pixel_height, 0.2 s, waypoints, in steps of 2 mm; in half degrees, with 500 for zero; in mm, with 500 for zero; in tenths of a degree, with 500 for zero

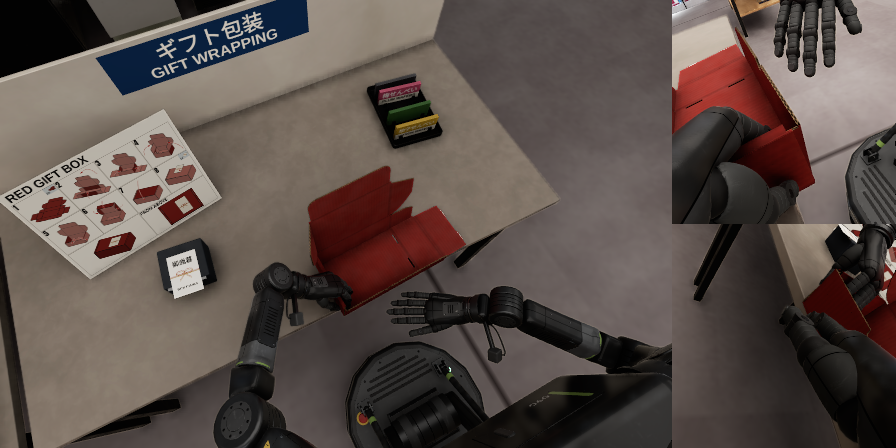R 247 1008 149, -14 99 1, -99 -14 8, 30, tips 56 104 74, 27 143 97, 4 154 102, -17 145 97, -40 123 85. L 14 1004 186, 26 92 -30, -90 12 -41, 4, tips 15 -46 122, 21 -66 125, 4 -65 124, -13 -64 121, -27 -64 109. Base. Camera 1818, 1 92 39, 100 -1 0

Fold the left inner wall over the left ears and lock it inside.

R425320405500500500499t500500500i500500500m500500500l501501500 L338310401487502498496t504474485i500517494m501507497r500503499l500500500 B500500500
